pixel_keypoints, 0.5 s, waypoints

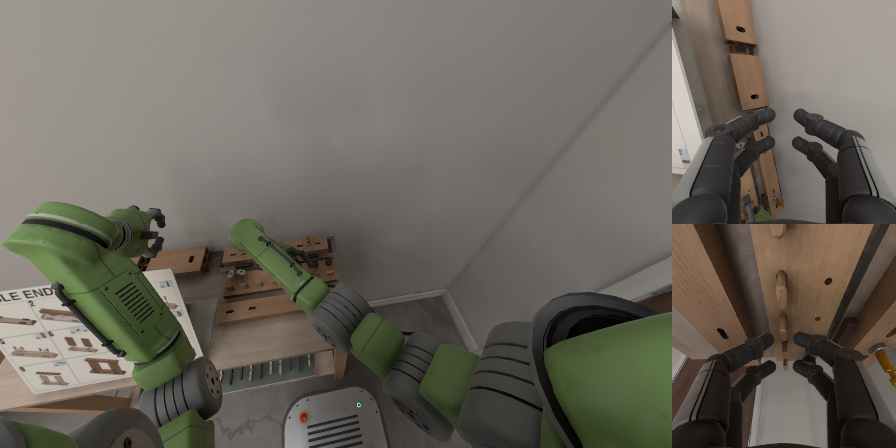R -102 160 744, 49 51 70, -16 -74 65, 20, tips 18 -18 147, 18 18 147, -18 18 146, -18 -18 146. L -435 19 525, -35 0 94, 7 -100 3, 19, tips 19 18 146, 18 -18 146, -18 -18 146, -18 18 146. Base. Camera 1588, 0 -66 -75

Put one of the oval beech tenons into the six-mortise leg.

R446551514469579517468567508t500499500i500500500m500500500r500500500 L287513500316498500314523500i500500500m500500500r500500500 B500500500
